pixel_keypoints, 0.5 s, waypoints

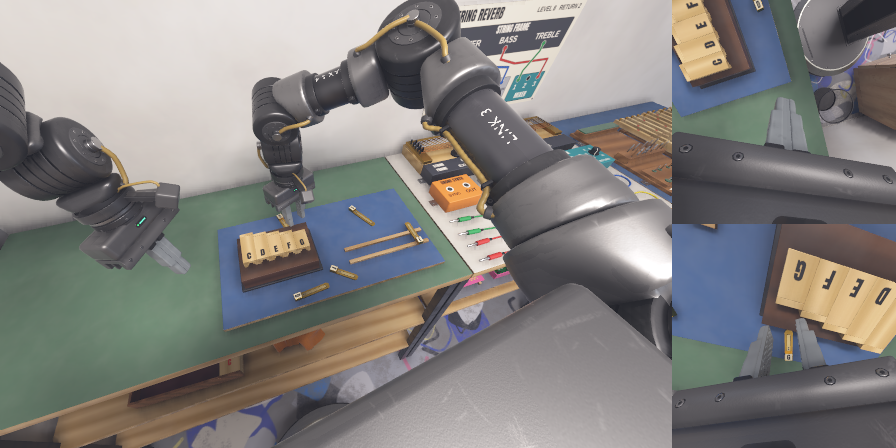R -103 -18 674, 1 66 75, -68 55 -48, 28. L -258 69 442, 25 67 70, -20 74 -64, 0. Base. Camera 603, 0 -65 -76

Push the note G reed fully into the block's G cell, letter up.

R433424638448469616433479627 L276501704337554687338539687 B500500500
